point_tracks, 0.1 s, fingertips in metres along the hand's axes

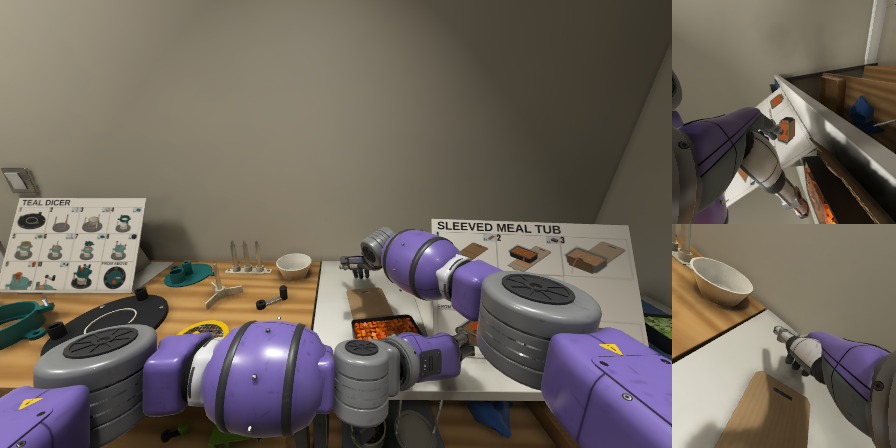R 74 188 678, -1 92 40, -10 -40 91, 0, tips 65 96 80, 23 81 105, 5 84 111, -13 79 106. L 174 229 433, 22 13 97, -97 -2 23, 96, tips 15 12 123, 21 -106 124, 4 -106 125, -13 -107 122. Base. Camera 1319, 0 -94 -34
0: (361.5, 250.6, 0.630)
1: (360.1, 287.2, 0.669)
2: (358.7, 282.9, 0.687)
3 thumb: (0.065, 0.096, 0.080)
4 index: (0.023, 0.081, 0.105)
5 middle: (0.005, 0.084, 0.111)
6 ring: (-0.013, 0.079, 0.106)
10: (439.0, 373.2, 0.318)
11: (394.1, 337.4, 0.447)
12: (458.1, 345.6, 0.420)
13 thumb: (0.015, 0.012, 0.123)
14 index: (0.021, -0.106, 0.124)
15 middle: (0.004, -0.106, 0.125)
16 ring: (-0.013, -0.107, 0.122)
base: (0.000, 0.000, 0.000)

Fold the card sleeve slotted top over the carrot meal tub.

0: (360.8, 252.1, 0.630)
1: (359.4, 288.5, 0.669)
2: (358.1, 284.2, 0.687)
5 middle: (0.005, 0.083, 0.111)
6 ring: (-0.013, 0.079, 0.105)
10: (456.6, 401.3, 0.282)
11: (401.8, 353.8, 0.411)
12: (472.0, 363.3, 0.386)
13 thumb: (0.016, 0.012, 0.123)
